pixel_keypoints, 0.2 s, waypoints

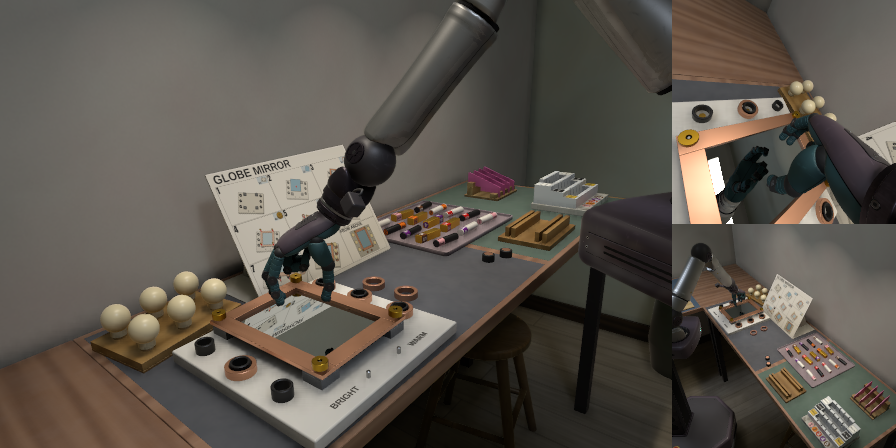R -53 112 760, 5 95 31, -100 4 4, 57, tips 15 11 125, 23 83 126, 6 83 125, -10 41 64, -21 39 59. Base. Camera 436, -6 -95 -31

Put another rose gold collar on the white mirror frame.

R495489564520588561477591560t500500500i500500500m500500500r500500501l500500500 B500500500
